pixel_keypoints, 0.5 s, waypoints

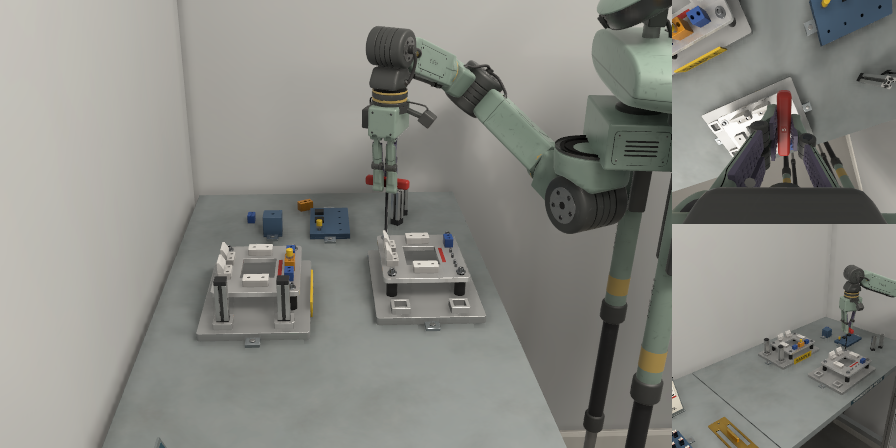R 95 -81 1411, 0 91 40, 38 -37 85, 14. Base. Camera 669, -1 -92 -40

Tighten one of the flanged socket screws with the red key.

R552345503548441507552435498 B500500500
